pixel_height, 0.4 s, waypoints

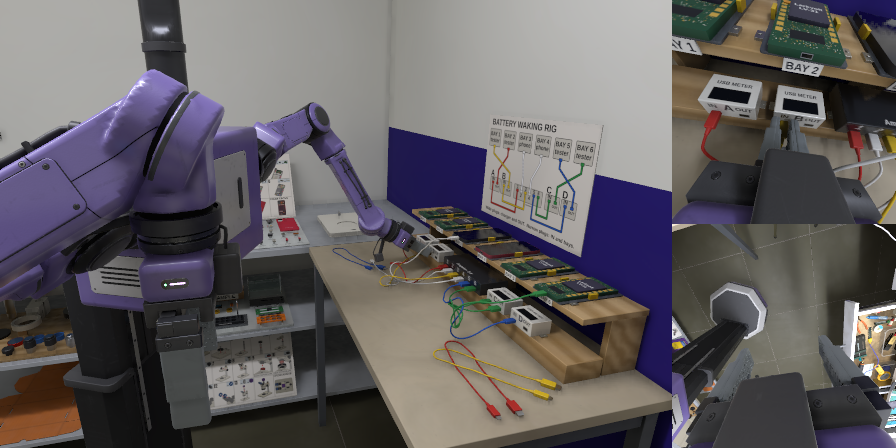R -127 241 333, 0 100 0, 21 0 -98, 94. L 274 490 1275, 83 53 18, 22 0 -98, 14. Base. Camera 556, 0 30 95, 100 1 0

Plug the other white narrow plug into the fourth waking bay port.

R194370315500501500500 L422248071500500500513 B500500500
